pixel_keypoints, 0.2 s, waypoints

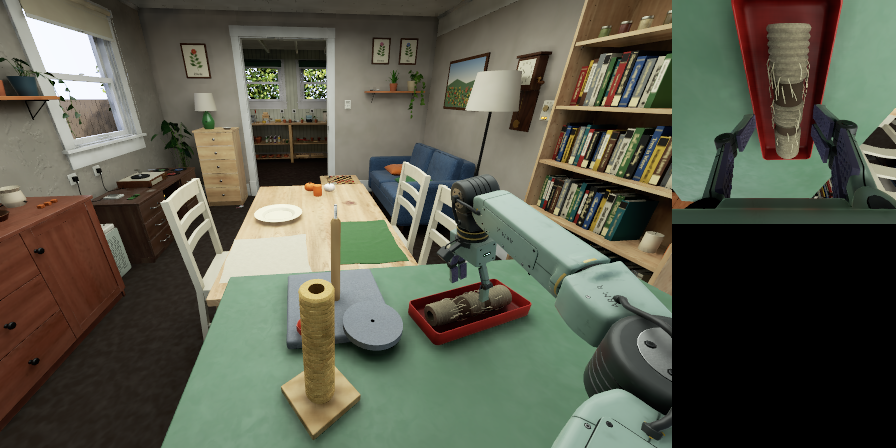R 328 148 669, 21 85 49, -32 -41 85, 71. Base. Camera 523, 0 -91 -42

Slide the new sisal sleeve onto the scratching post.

R629531453634618441605578457 B500500500
